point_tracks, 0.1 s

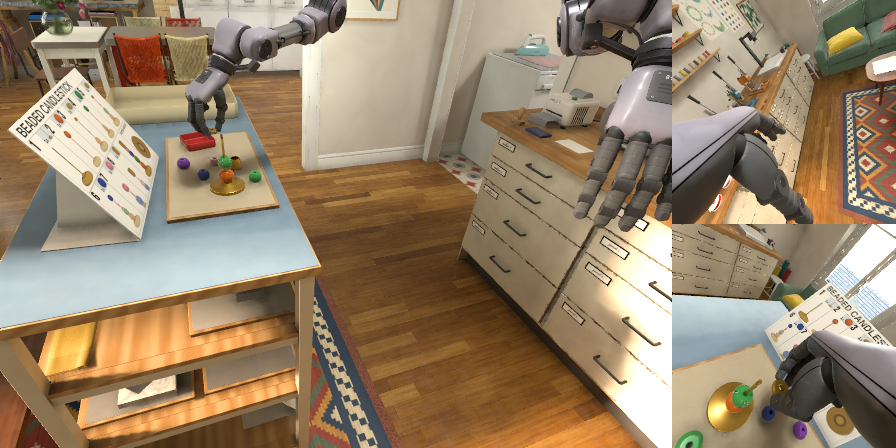R -310 -238 941, -6 81 58, -65 41 -64, 18, tips 15 29 124, 22 63 125, 5 62 125, -12 42 56, -28 40 51. L 308 -41 450, -6 81 58, 51 -47 72, 96, tips 15 12 123, 26 -105 124, 5 -106 125, -16 -106 122, -40 -102 103. Base. Camera 542, 6 -81 -58
0: (203.5, 77.6, 0.872)
1: (217.1, 125.6, 0.954)
2: (203.9, 129.4, 0.929)
3: (0.015, 0.029, 0.124)
4: (0.022, 0.063, 0.125)
5: (0.005, 0.062, 0.125)
6: (-0.012, 0.042, 0.056)
7: (-0.028, 0.040, 0.051)
10: (648.3, 85.6, 0.380)
11: (594.5, 170.5, 0.491)
12: (592.9, 210.7, 0.408)
13: (0.015, 0.012, 0.123)
14: (0.026, -0.105, 0.124)
15: (0.005, -0.106, 0.125)
16: (-0.016, -0.106, 0.122)
17: (-0.040, -0.102, 0.103)
base: (0.000, 0.000, 0.000)

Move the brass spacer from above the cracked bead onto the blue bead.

0: (196.9, 93.8, 0.907)
1: (208.0, 139.5, 0.984)
2: (200.1, 142.0, 0.969)
3: (0.016, 0.041, 0.121)
4: (0.021, 0.054, 0.123)
5: (0.005, 0.059, 0.124)
7: (-0.027, 0.040, 0.051)
10: (648.1, 85.6, 0.380)
11: (594.4, 170.5, 0.491)
12: (592.8, 210.8, 0.408)
